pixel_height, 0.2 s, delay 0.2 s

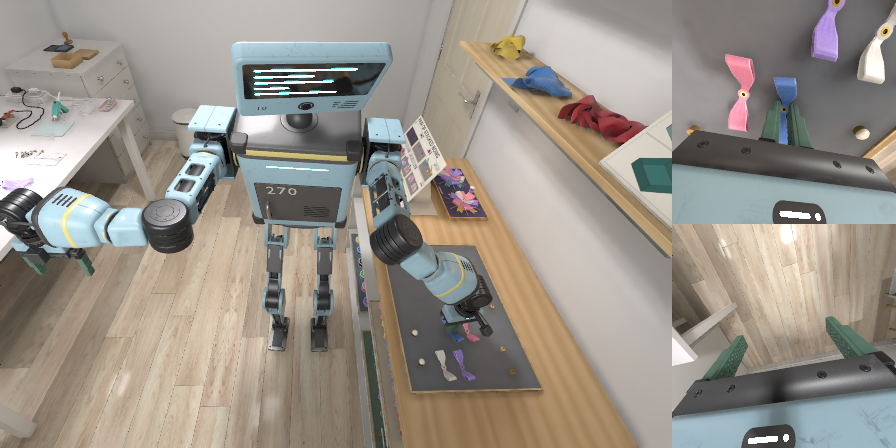R -642 742 548, 0 100 0, 100 0 1, 110. L 443 949 542, 0 100 0, -98 0 -22, 11. Base. Camera 969, 6 69 72, 100 -8 0

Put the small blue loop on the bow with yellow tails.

R064269227 L454322055500499500489
